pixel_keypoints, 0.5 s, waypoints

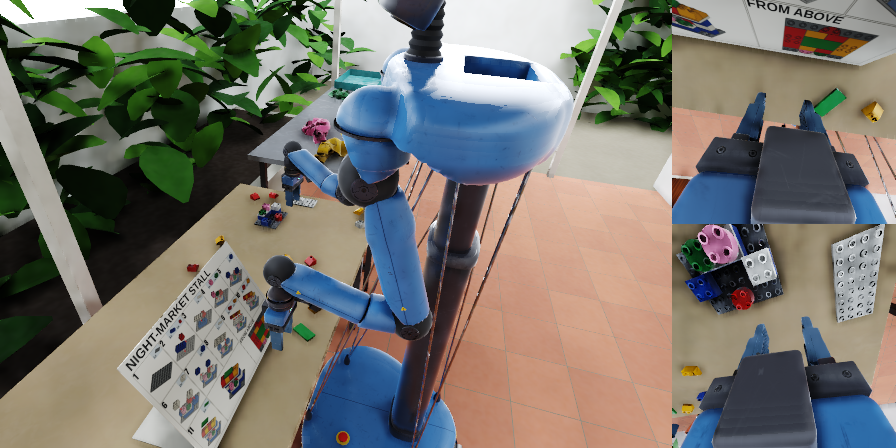R -180 -100 1622, -6 83 55, 41 -49 77, 48. L -141 296 1014, -5 84 55, 28 -51 81, 50. Base. Camera 898, 5 -83 -55

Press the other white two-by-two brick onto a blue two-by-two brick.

R500436484493479488504470483 L444617500 B500500500
